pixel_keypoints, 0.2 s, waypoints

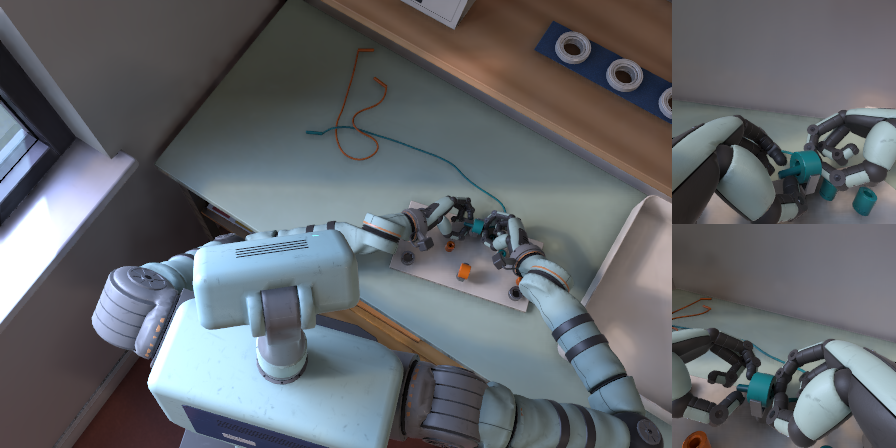R 292 12 1371, -61 -3 79, 43 -85 30, 0, tips 14 34 90, 19 41 91, 6 37 55. L 266 3 1373, 81 42 41, -36 91 -22, 7, tips 14 -25 90, 15 -54 92, 5 -37 63. Base. Camera 1342, 1 -33 -95

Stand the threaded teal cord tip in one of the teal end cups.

R696511500643516499648499501t501506497i498495496m500501498 L587462500630512500636489501i500501500m500500501 B500500500
